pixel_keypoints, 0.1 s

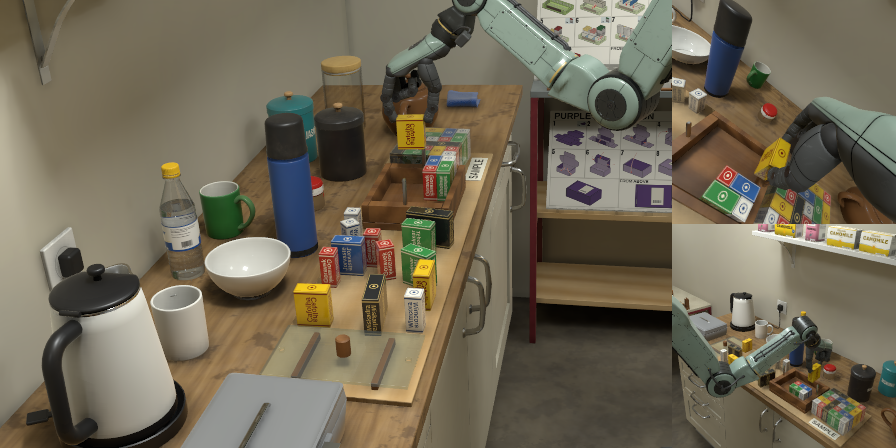R 149 -220 1833, 5 90 42, -97 -5 22, 32, tips 19 21 149, 20 90 150, 8 54 76, -14 52 68. Camera 776, -9 -90 -42

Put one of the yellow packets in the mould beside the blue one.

R573257505583344506565343505t500508499i501492499m500499501r500500500
